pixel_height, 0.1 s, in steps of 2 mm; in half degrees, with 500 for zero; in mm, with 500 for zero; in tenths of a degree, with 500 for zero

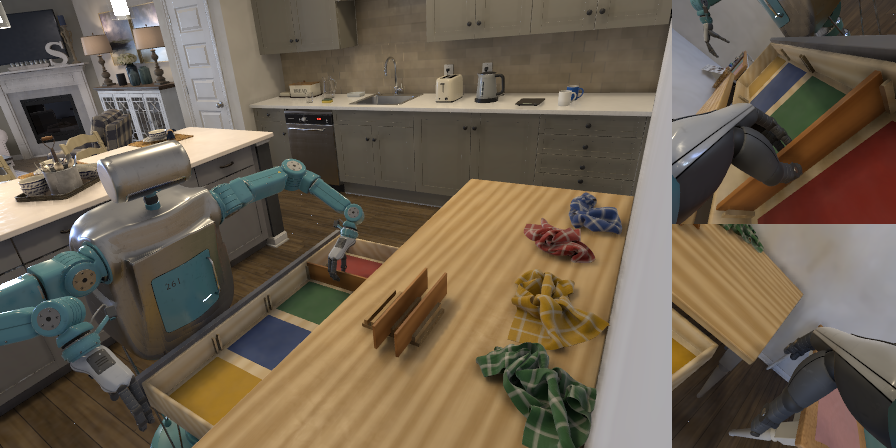R -473 633 598, 0 100 0, 82 0 -58, 96, tips 15 -12 123, 21 106 124, 4 106 125. L -78 819 1310, -3 100 -6, 56 6 83, 30, tips 15 -24 124, 21 -69 125, 5 -69 126. Base. Camera 1616, -5 43 90, 99 11 0

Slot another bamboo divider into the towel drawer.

R129406492 L337267412t500500500i500500500m500500500 B500500500
